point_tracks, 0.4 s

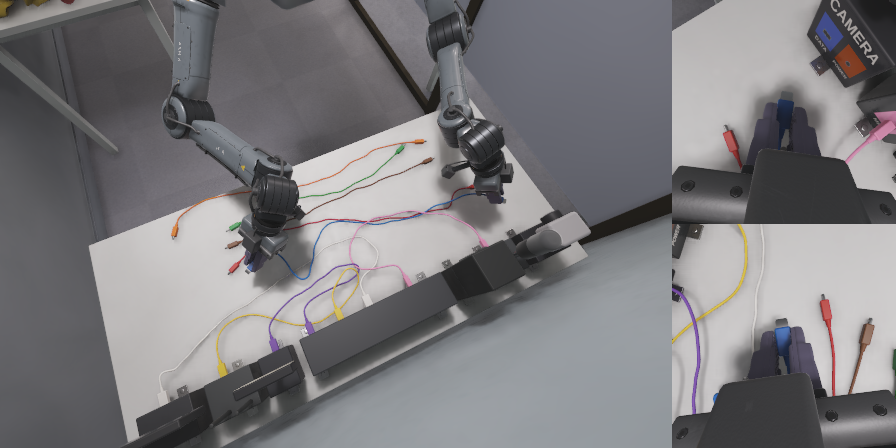R -191 89 718, -38 69 61, -77 -60 20, 15. L 410 -73 788, 53 47 71, -35 88 -32, 15. Base. Camera 794, 2 -34 -94
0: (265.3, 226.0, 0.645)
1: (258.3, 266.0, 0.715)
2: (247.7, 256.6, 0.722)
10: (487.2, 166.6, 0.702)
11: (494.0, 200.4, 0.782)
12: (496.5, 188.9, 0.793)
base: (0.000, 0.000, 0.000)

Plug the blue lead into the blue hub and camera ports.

0: (304.2, 202.2, 0.662)
1: (303.2, 245.4, 0.731)
2: (295.2, 243.3, 0.733)
10: (503.1, 160.3, 0.705)
11: (505.0, 198.5, 0.781)
12: (508.7, 193.0, 0.786)
